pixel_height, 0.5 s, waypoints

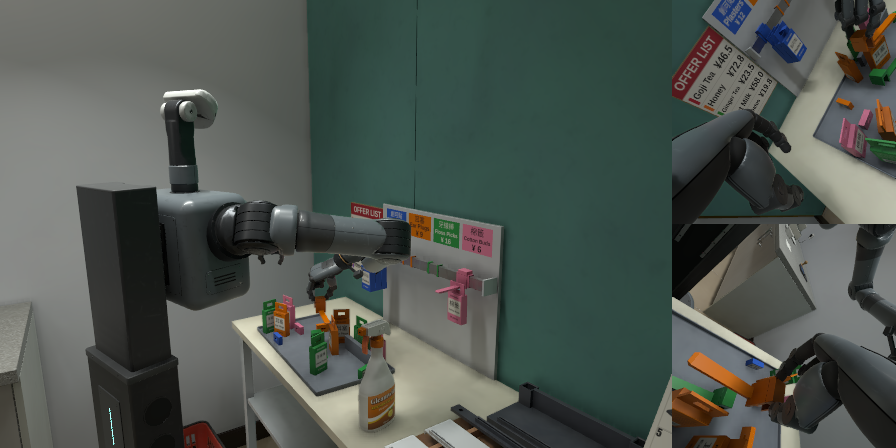R -60 492 1392, -11 92 38, -99 -10 -6, 14, tips 16 25 123, 25 67 125, 6 45 64, -13 42 57. L -243 436 1629, 0 98 17, -100 1 -6, 28, tips 17 -16 124, 26 -76 125, 6 -44 75, -13 -40 66. Base. Camera 667, 0 18 98, 100 2 0

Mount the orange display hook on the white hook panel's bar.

R353269255498563500486t502512497i499487497m500500500r500499500 L270259231500500500501t500500500i500500500m500500500r500500500 B500500500
